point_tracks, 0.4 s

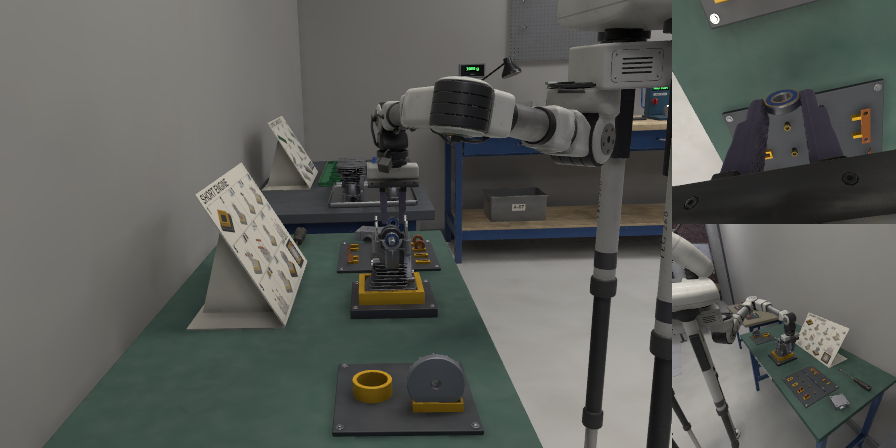R 128 -14 1401, 3 97 24, -100 2 5, 27. Base. Camera 1290, -4 -97 -23
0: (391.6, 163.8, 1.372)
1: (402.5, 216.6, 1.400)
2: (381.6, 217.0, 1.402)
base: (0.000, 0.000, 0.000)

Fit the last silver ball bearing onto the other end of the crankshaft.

0: (387.5, 164.4, 1.317)
1: (392.7, 219.6, 1.344)
2: (383.4, 219.8, 1.346)
